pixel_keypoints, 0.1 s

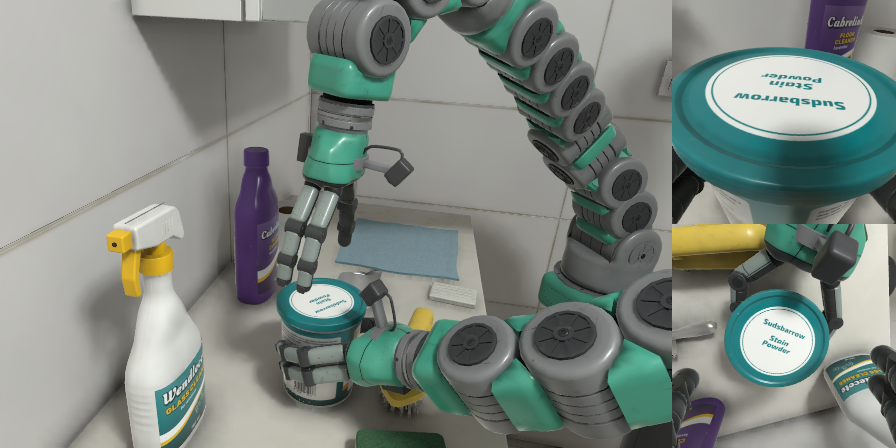R -15 34 572, -15 93 34, -38 27 -89, 126, tips 0 -72 146, 12 71 146, -12 71 146. L -20 146 618, -67 5 74, 72 -24 66, 87, tips 0 53 146, 12 -51 147, -12 -51 147. Camera 442, 5 -92 -38

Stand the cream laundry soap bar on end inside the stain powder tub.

R500408507507527504459591514t500503500i500497500m500497500 L555692499509651492455693508t500478499i500518499m500519499
